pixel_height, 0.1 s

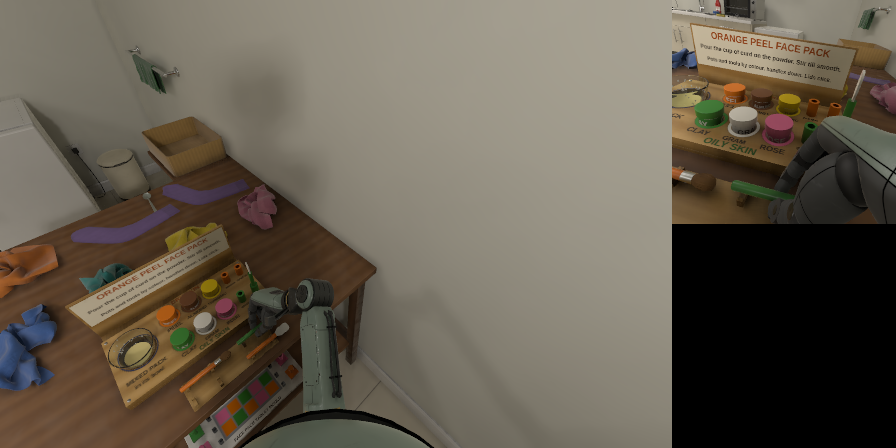R -222 783 390, -36 89 -29, -63 0 77, 0, tips 19 44 148, 22 69 150, 8 53 85, -13 48 76. Base. Head 0 44. Camera 814, 0 70 72, 100 0 0

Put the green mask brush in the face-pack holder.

R254323059501500498500t501513496i502489496m500500497r500500497 B500500500
